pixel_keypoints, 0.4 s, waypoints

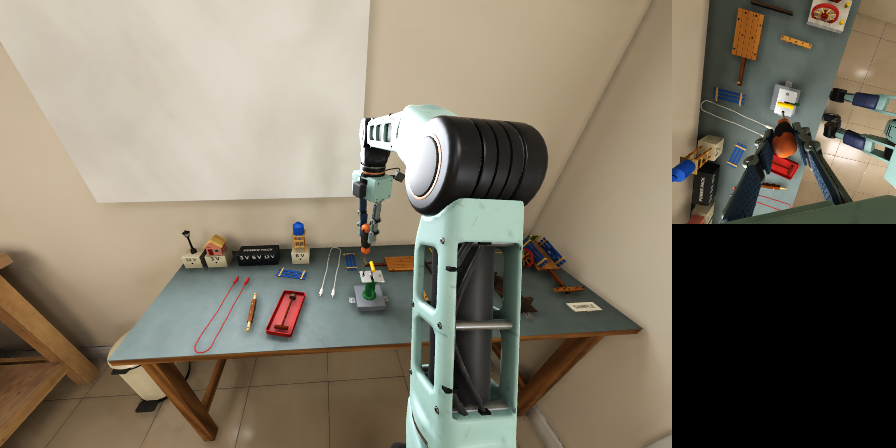R 94 26 672, 0 86 51, 54 43 -72, 32. Base. Camera 666, 0 -86 -51

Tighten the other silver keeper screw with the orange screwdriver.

R533458506531510490529515521 B500500500
